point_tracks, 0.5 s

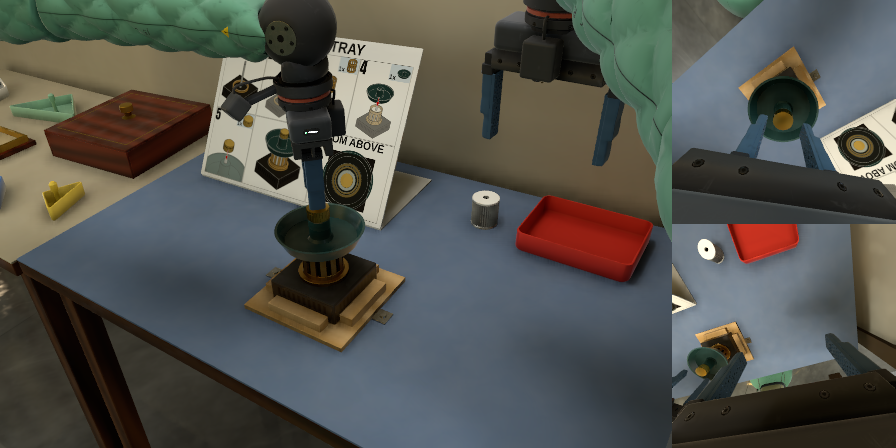R 219 -91 631, 6 83 55, 78 31 -55, 110. L -28 -46 780, 7 83 55, -15 -54 83, 47. Base. Camera 570, -7 -83 -55
0: (558.5, 21.4, 0.565)
1: (486.0, 124.0, 0.667)
2: (605.6, 151.9, 0.595)
10: (304.1, 101.3, 0.714)
11: (310.4, 176.0, 0.807)
12: (316.3, 201.0, 0.752)
base: (0.000, 0.000, 0.000)

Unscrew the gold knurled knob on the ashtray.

0: (558.1, 21.3, 0.565)
1: (485.9, 123.9, 0.667)
2: (605.3, 151.7, 0.595)
10: (307.2, 121.3, 0.728)
11: (312.9, 192.5, 0.822)
12: (318.9, 218.2, 0.766)
